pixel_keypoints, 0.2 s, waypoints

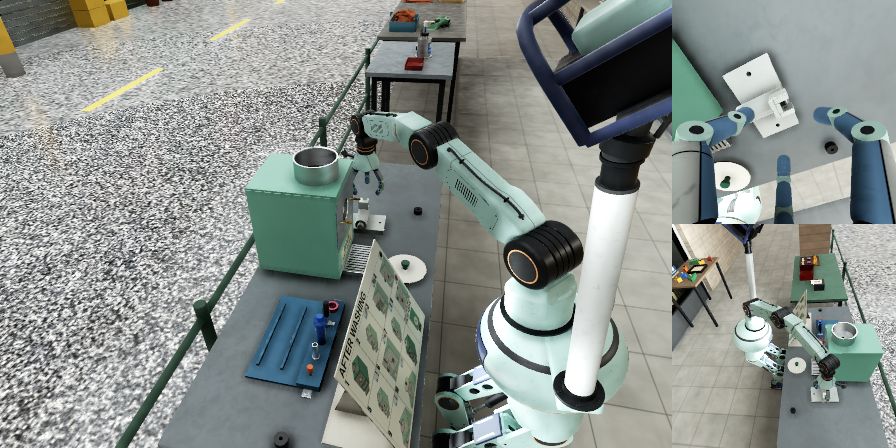R 110 -131 1560, 7 77 63, 91 -31 28, 76, tips 0 -46 147, 40 23 147, -40 22 147. Base. Camera 1714, -4 -80 -59

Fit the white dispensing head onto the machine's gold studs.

R527410514513458511539449511t500500500i501500500m500500500 B500500500
